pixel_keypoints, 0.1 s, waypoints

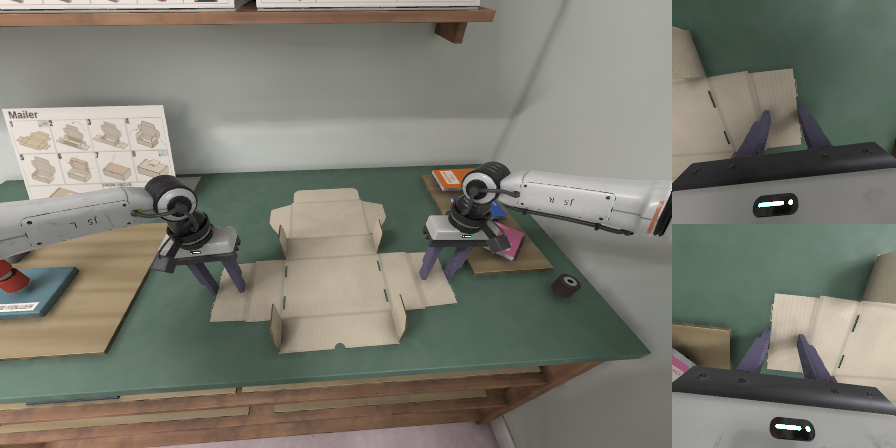R 239 116 637, -7 72 69, -99 0 -10, 50. L -247 143 609, 7 71 70, -99 11 -1, 51. Base. Camera 540, 0 -72 -69

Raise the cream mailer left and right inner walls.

R617516489609568490584569490 L370538488379592491407586489 B500500500
